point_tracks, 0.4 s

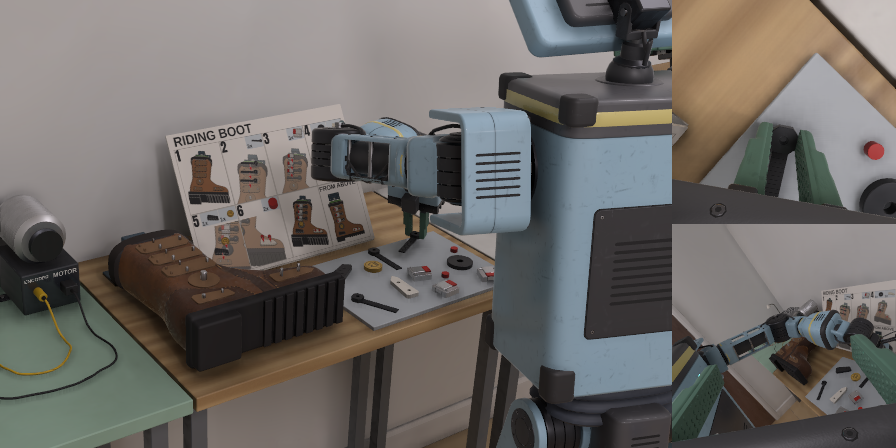R 553 -328 1939, -99 8 -12, -13 -8 99, 110. L 171 14 2220, 4 79 61, 91 23 -36, 21. Base. Camera 978, 5 -91 -42
0: (693.1, 43.0, 1.954)
1: (646.8, 43.9, 1.875)
2: (618.1, 49.8, 2.003)
10: (415.5, 183.6, 2.148)
11: (424.0, 231.9, 2.213)
12: (406.0, 227.4, 2.228)
base: (0.000, 0.000, 0.000)

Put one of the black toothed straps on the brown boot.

0: (693.0, 43.0, 1.953)
1: (646.8, 43.9, 1.875)
2: (618.1, 49.9, 2.003)
10: (384.8, 170.3, 2.100)
11: (393.1, 219.9, 2.166)
12: (379.4, 216.3, 2.178)
